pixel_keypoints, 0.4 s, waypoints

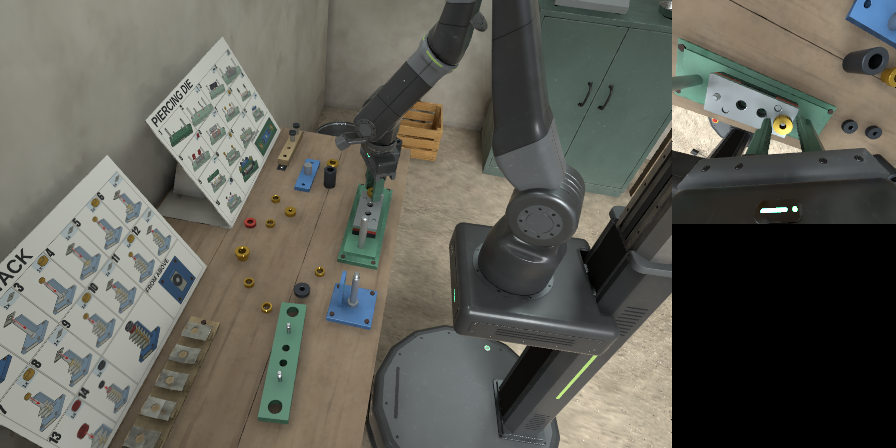R 89 -81 1098, -6 71 70, -28 -69 67, 35. Base. Camera 775, 6 -71 -70

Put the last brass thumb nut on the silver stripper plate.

R539370479539445481528423480 B500500500
